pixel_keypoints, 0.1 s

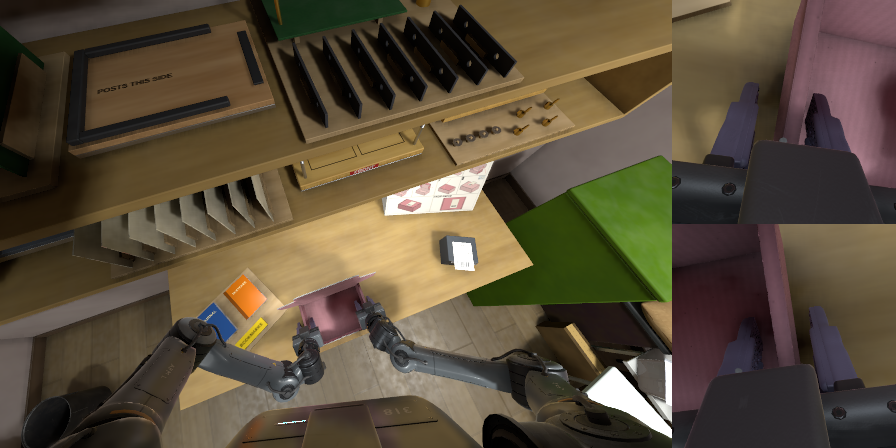R 107 312 889, -19 -14 97, 94 -33 13, 40. L -114 386 859, -19 -15 97, 94 -33 13, 40. Base. Head -5 69. Camera 972, 0 -36 -93

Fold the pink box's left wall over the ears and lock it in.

R539643464521622469535613470 L471685462477648468461657468 B500500500
